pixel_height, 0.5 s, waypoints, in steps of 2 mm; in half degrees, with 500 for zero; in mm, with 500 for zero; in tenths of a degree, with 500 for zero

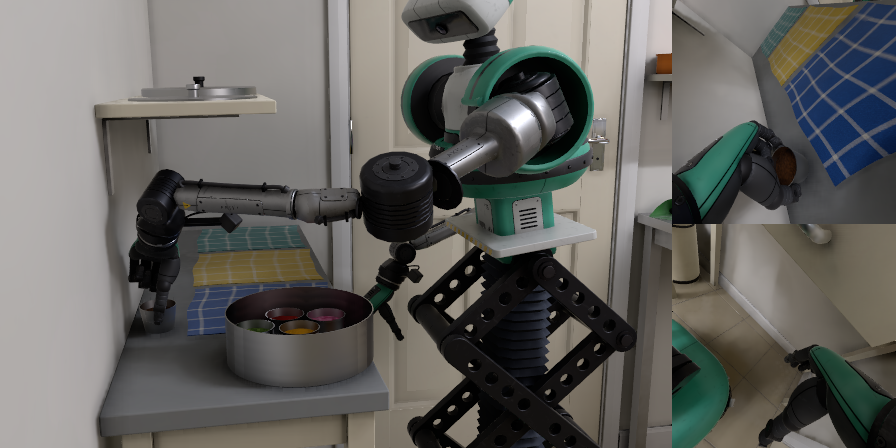R 84 607 1523, 16 99 6, -93 17 -32, 96, tips 15 -12 123, 21 106 124, 4 106 125, -13 107 122, -28 104 102. L -287 357 1058, -17 98 -6, 21 -2 -98, 33, tips 15 -13 124, 15 -78 125, 6 -44 68, -10 -40 60, -21 -40 54. Base. Camera 1211, 0 21 98, 100 2 0

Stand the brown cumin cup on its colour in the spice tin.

R376342302t500500500 L171297436502502500485t501489499i501510499m500500496r500499497l500499497 B500500500
